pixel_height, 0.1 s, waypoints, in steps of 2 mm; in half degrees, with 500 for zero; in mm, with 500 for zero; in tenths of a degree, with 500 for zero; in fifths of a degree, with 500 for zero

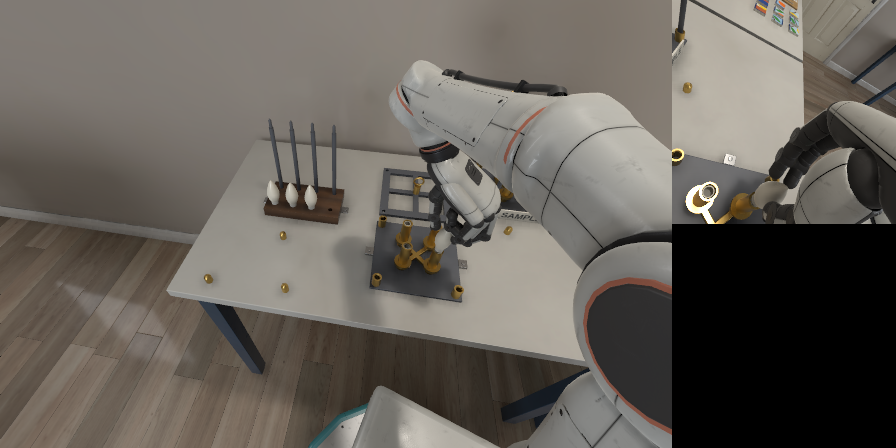R 238 493 411, -8 100 4, 87 9 -48, 27, tips 21 43 176, 34 91 178, 9 90 178, -14 57 91, -30 56 84. Base. Head 27 49. Camera 1487, 0 76 65, 100 0 0

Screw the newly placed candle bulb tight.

R447227497501423500501t500500500i500500500m500500500r500500502l501500502 B500500500
